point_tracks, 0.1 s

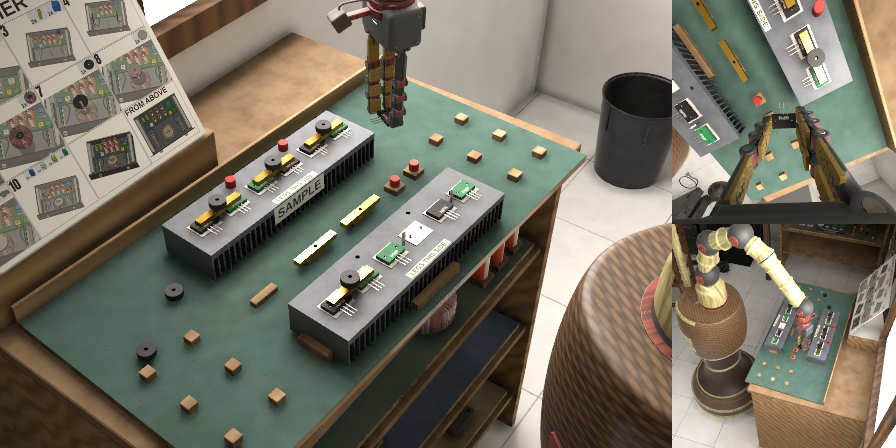R 80 -177 1333, 2 74 67, -42 -61 68, 35. Base. Camera 890, -2 -74 -67
0: (390.0, 35.4, 1.253)
1: (396.4, 115.0, 1.315)
2: (379.9, 96.3, 1.352)
base: (0.000, 0.000, 0.000)

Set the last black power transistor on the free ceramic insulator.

0: (395.2, 46.2, 1.216)
1: (398.0, 120.4, 1.292)
2: (387.5, 115.1, 1.302)
